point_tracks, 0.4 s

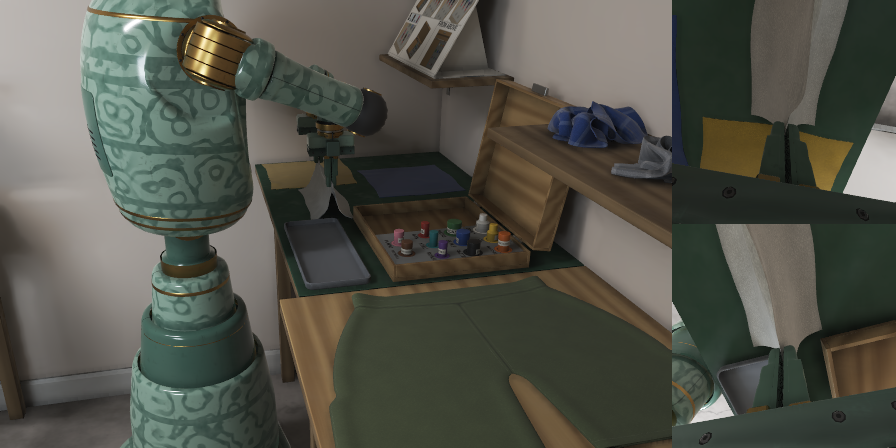R -12 -106 1655, 1 92 38, 99 -7 15, 2. L -49 -183 1841, 1 92 38, -99 7 -15, 2. Base. Camera 630, -1 -92 -38
0: (329.4, 133.2, 1.609)
1: (325.6, 180.6, 1.653)
2: (334.4, 180.0, 1.657)
10: (316.7, 114.1, 1.795)
11: (313.4, 157.1, 1.839)
12: (321.4, 156.7, 1.842)
base: (0.000, 0.000, 0.000)

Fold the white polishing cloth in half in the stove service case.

0: (334.0, 111.8, 1.587)
1: (330.8, 160.5, 1.630)
2: (338.9, 159.9, 1.634)
10: (317.2, 95.1, 1.772)
11: (314.2, 139.2, 1.814)
12: (321.6, 138.8, 1.819)
